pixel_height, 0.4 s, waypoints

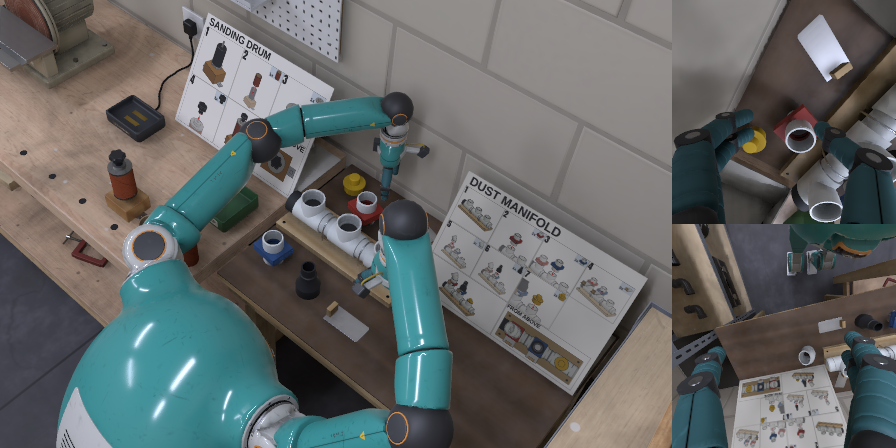R 139 1140 772, 0 100 0, -62 0 78, 126, tips 0 -75 146, 12 74 147, -12 74 147. L 178 1360 1285, 1 100 4, -20 4 -98, 67, tips 0 43 146, 12 -41 147, -12 -41 147. Base. Camera 1478, 3 76 65, 100 -4 0

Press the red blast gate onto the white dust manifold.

L368190103500473500499t500500500i500500500m500500500
